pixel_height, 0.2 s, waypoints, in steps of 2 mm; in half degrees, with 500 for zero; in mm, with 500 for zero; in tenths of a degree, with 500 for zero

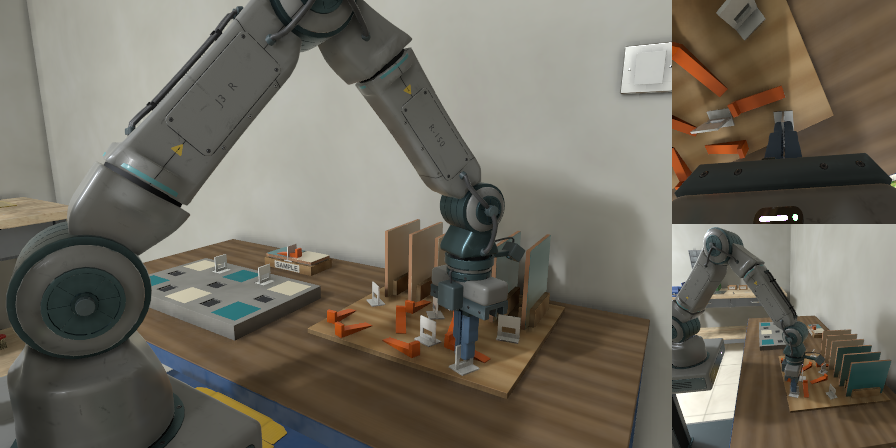R 191 338 645, 0 100 1, 50 1 -87, 2. Base. Camera 1202, 0 21 98, 100 2 0

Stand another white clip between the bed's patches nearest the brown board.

R464348432500500500498 B500500500
